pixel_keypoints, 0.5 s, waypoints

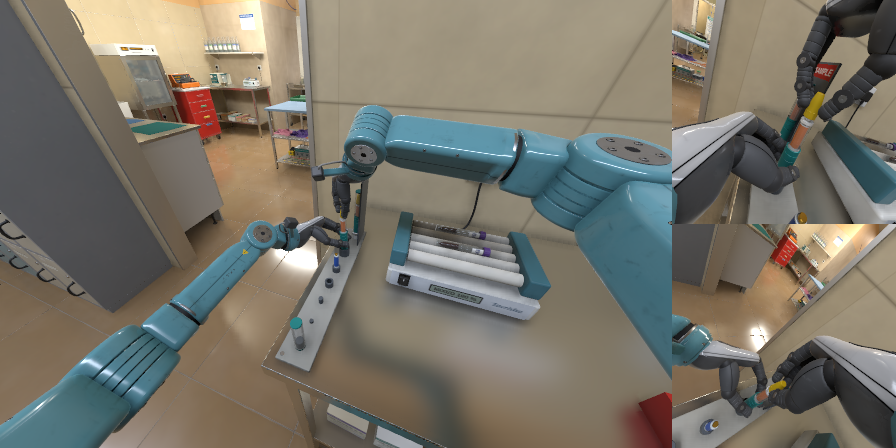R 17 -34 541, 1 81 59, -21 -57 79, 9, tips 15 33 125, 24 57 125, 6 58 126. L 24 43 598, 90 42 14, -14 59 -80, 11, tips 16 -33 123, 21 -57 125, 5 -61 125. Base. Head -10 36. Camera 449, 0 -80 -59

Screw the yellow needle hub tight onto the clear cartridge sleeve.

R505405499513479513498475488t500499500i500506500m500505500 L465495501505526509507519494t499493498i500504499m500508496 B500500500
